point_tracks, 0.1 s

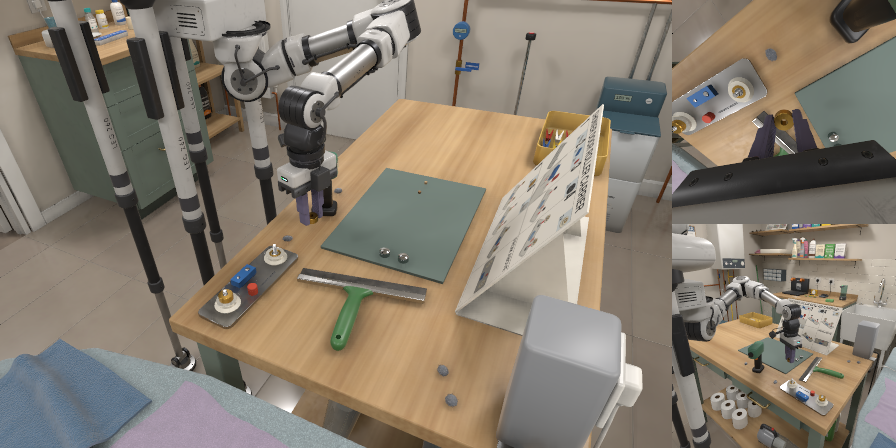R -50 -18 932, 4 81 58, 70 -44 57, 25. Base. Camera 628, -3 -81 -58
0: (305.8, 160.1, 0.863)
1: (302.0, 218.6, 0.920)
2: (318.2, 209.1, 0.945)
base: (0.000, 0.000, 0.000)

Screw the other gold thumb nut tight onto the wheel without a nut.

0: (278.7, 166.6, 0.850)
1: (282.7, 223.1, 0.913)
2: (287.6, 217.7, 0.927)
